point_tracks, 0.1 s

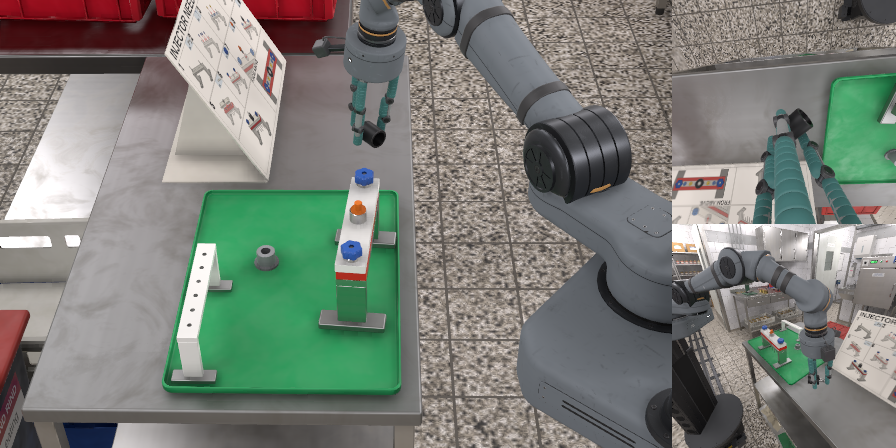R 51 -170 1795, -8 69 72, 57 62 -54, 40. Camera 1090, -3 -77 -63
0: (370.6, 73.1, 1.710)
1: (353.7, 117.6, 1.812)
2: (373.7, 137.0, 1.779)

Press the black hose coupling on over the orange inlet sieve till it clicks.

0: (379.0, 57.8, 1.666)
1: (354.2, 106.2, 1.759)
2: (372.6, 122.8, 1.736)
